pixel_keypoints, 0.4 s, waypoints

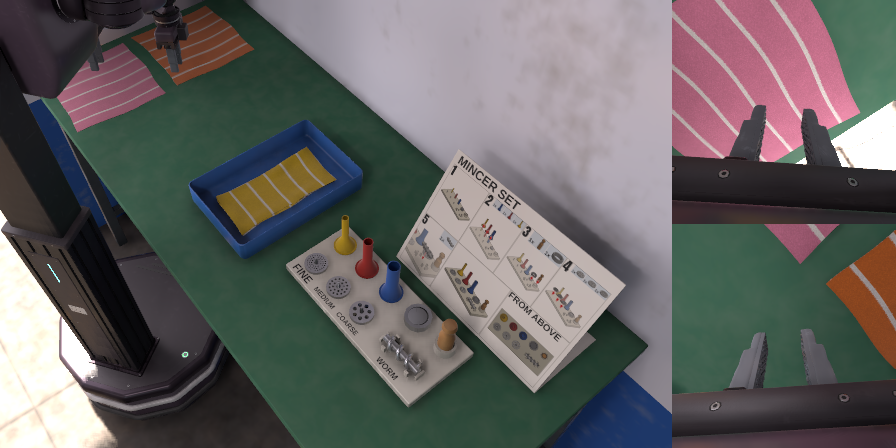R -429 -431 1765, 1 71 70, 5 -70 71, 30. L -646 -437 1773, 0 71 70, -5 70 -71, 32. Base. Camera 1267, -1 -60 -80

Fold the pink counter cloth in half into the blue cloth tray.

R310208492313276495325259496 L240182516246248520258233517 B500500500
